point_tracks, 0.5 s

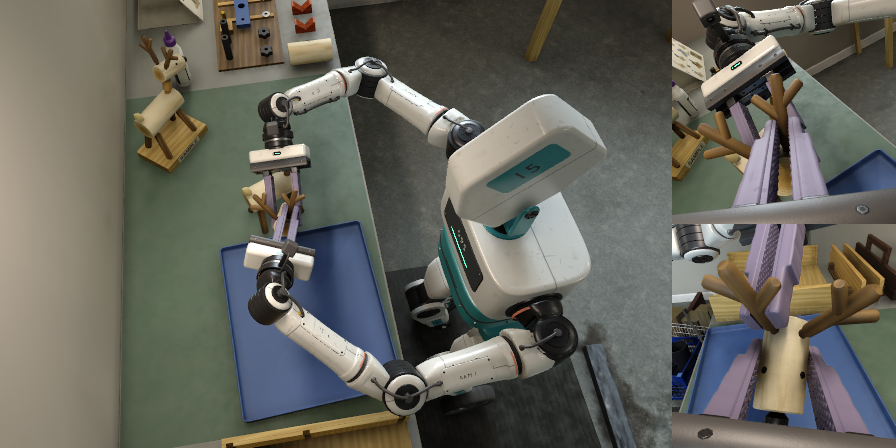R -110 -3 1226, 11 99 -6, -98 11 17, 43. L -99 -25 1177, 7 -64 76, 97 23 10, 11. Base. Camera 1324, -1 -45 -89
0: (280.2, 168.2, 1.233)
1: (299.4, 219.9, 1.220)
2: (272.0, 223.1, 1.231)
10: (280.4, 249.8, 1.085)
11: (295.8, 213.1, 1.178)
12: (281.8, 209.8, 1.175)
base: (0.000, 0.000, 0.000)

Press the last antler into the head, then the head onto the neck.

0: (280.8, 165.2, 1.229)
1: (297.7, 217.1, 1.214)
2: (274.4, 220.0, 1.223)
10: (279.2, 252.0, 1.089)
11: (291.7, 216.0, 1.184)
12: (282.6, 213.9, 1.182)
